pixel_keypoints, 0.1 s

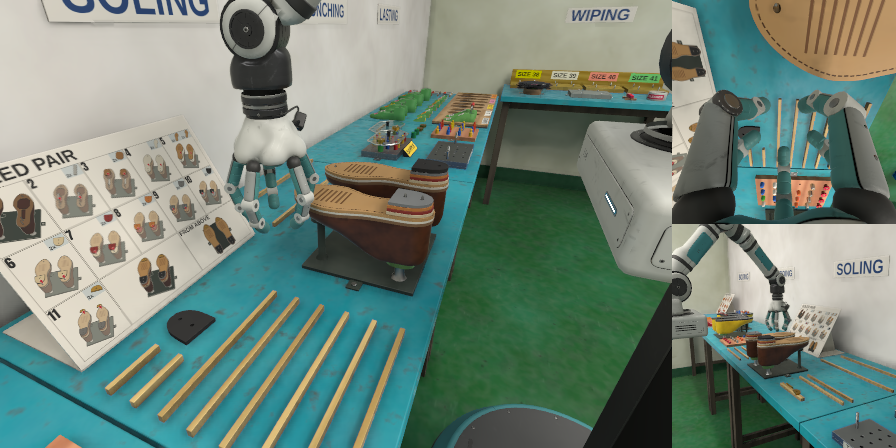R -92 -19 565, 2 87 49, 26 47 -84, 63, tips 0 -39 147, 37 -12 147, 23 32 147, -23 32 147, -37 -13 146. Base. Camera 1209, -1 -88 -48

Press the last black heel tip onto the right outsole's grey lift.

R400403482408497484415536483t500500500i499500500m501500500r500500500l500500500 B500500500
